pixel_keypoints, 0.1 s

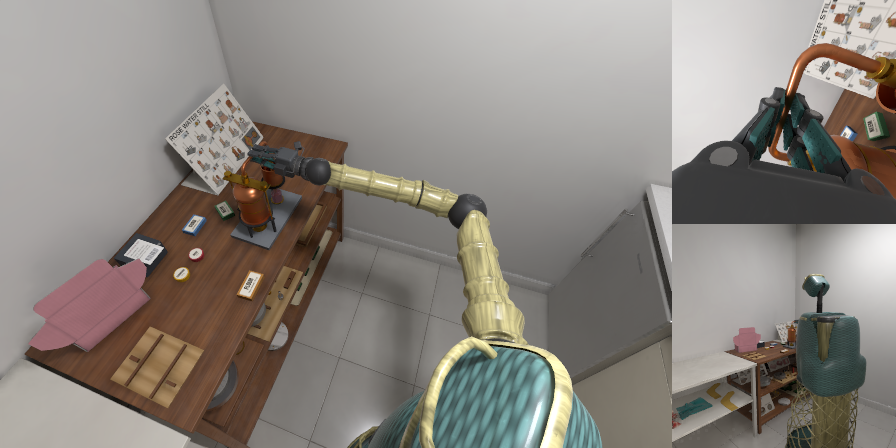R -267 -236 1169, -93 -30 23, 0 62 79, 11. Base. Camera 1091, -1 -62 -78

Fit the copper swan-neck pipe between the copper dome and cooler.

R452410505420393509421399502 B500500500
